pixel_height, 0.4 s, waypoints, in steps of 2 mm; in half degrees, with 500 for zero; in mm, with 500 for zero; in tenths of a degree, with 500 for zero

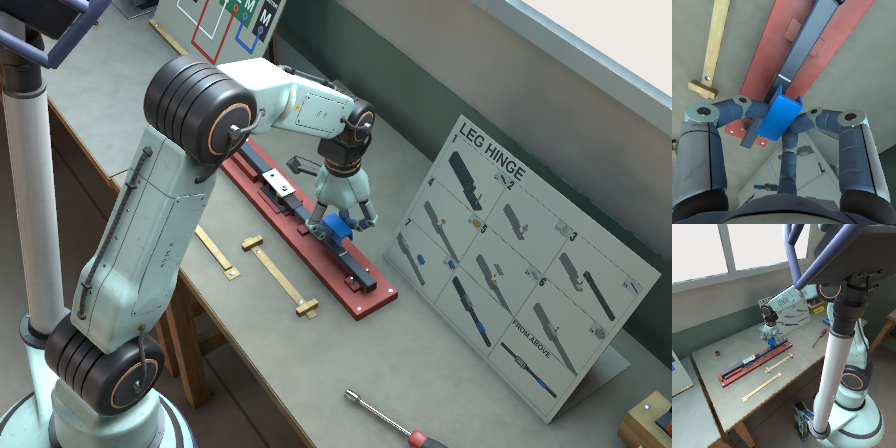R 15 1078 983, -1 100 -1, 81 1 58, 19, tips 0 -26 134, 7 12 127, -7 12 128. Base. Camera 1996, 0 74 68, 100 -1 0

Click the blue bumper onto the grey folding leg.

R339229458507500497485t500522486i487484483m513484482
